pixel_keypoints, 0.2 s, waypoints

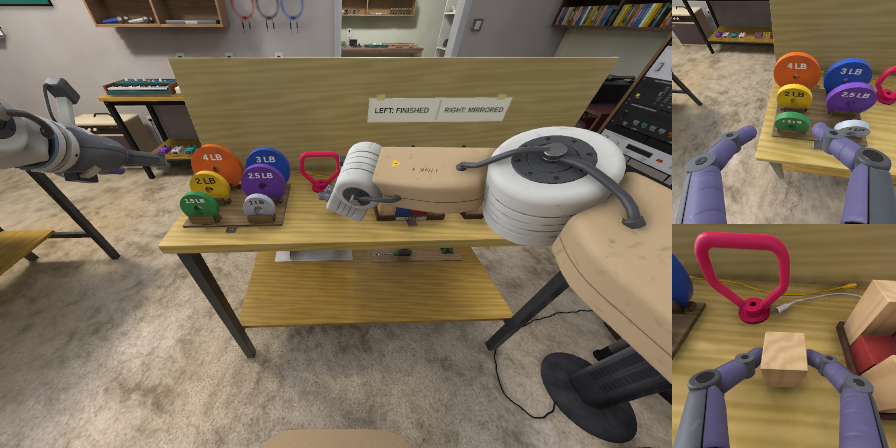R 16 -79 641, -3 -14 99, 100 -3 3, 37, tips 0 -27 146, 0 27 146. L -352 -101 418, -14 -8 99, 98 -12 13, 60, tips 0 39 146, 0 -37 147. Base. Head 0 41. Camera 422, 0 -75 -66

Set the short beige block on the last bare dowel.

R508437453497439463513439462t500508498i500487497 L240393499330412500278418499t500500500i500500500 B500500500
